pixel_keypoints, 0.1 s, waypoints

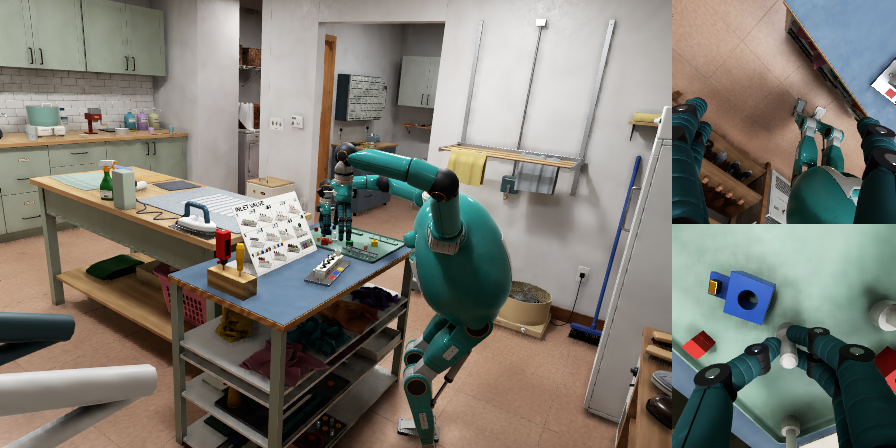R -65 31 2391, -7 95 30, 43 30 -85, 3, tips 0 -10 147, 12 10 147, -12 10 147. L 13 14 1455, -7 95 30, -18 -31 93, 126, tips 0 75 145, 12 -74 147, -12 -74 147. Base. Camera 1597, 7 -95 -29

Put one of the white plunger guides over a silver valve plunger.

R488474500486507498487508502t500504496i500494498m500496498 L506450500499495500508516500 B500500500
